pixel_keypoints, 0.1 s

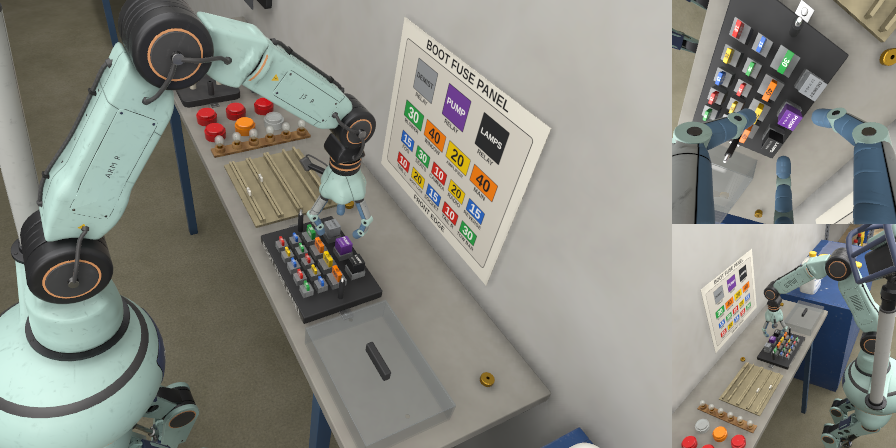R 8 -1 1098, -6 72 69, 89 -27 36, 68, tips 0 -42 146, 36 21 147, -36 20 146. Base. Camera 1753, 7 -72 -69

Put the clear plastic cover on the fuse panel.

R513455461487534461528512466t500500500i500500500m500500500 B500500500
